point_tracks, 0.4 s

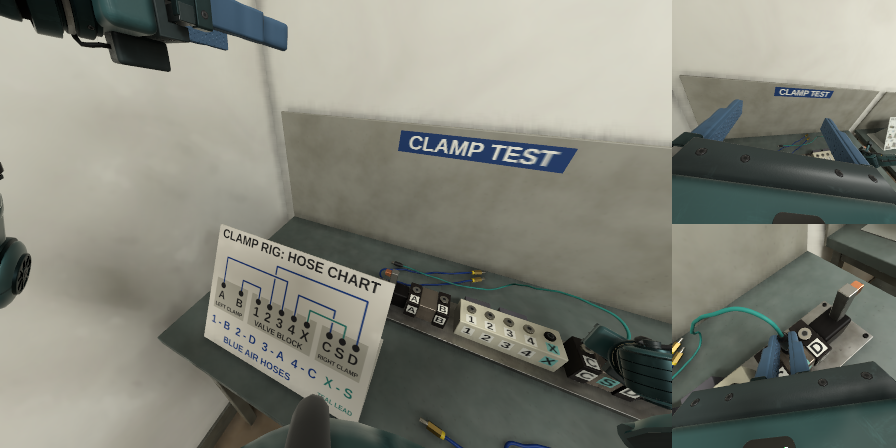R 571 254 452, 65 24 72, 57 47 -67, 14. L -103 -204 244, 66 -28 70, 74 42 -53, 110. Base. Camera 578, 0 -81 -58
0: (637.2, 361.1, 0.365)
1: (606.5, 342.3, 0.463)
2: (630.2, 356.4, 0.441)
10: (80.4, -16.1, 0.160)
11: (276.6, 33.5, 0.209)
12: (213.6, 36.9, 0.278)
base: (0.000, 0.000, 0.000)

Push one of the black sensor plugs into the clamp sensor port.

0: (634.5, 362.7, 0.368)
1: (609.2, 346.1, 0.461)
2: (623.5, 354.7, 0.448)
10: (80.2, -16.2, 0.160)
11: (276.6, 33.4, 0.209)
12: (213.5, 36.8, 0.278)
